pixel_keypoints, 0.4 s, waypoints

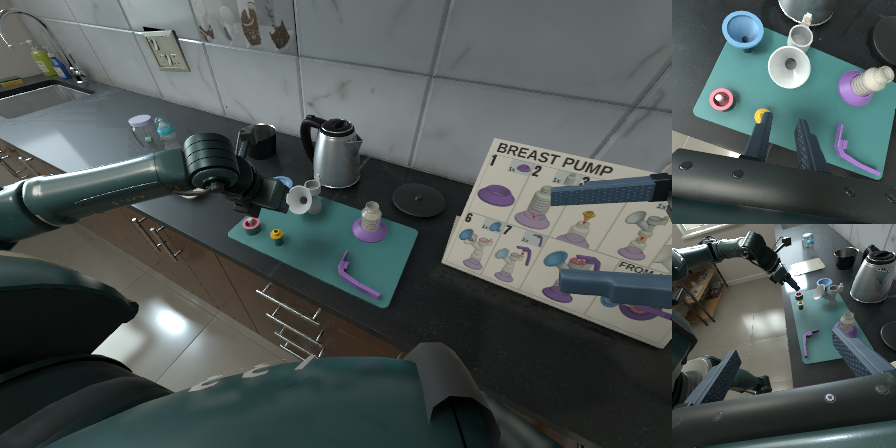R 225 8 247, -79 2 61, 45 -65 62, 110. L -127 -39 547, 19 21 96, 94 23 -24, 28. Base. Head 19 46. Camera 529, 0 -70 -72

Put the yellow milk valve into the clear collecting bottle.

R908510500740592500725453500 L394473551436499541416492540 B500500500
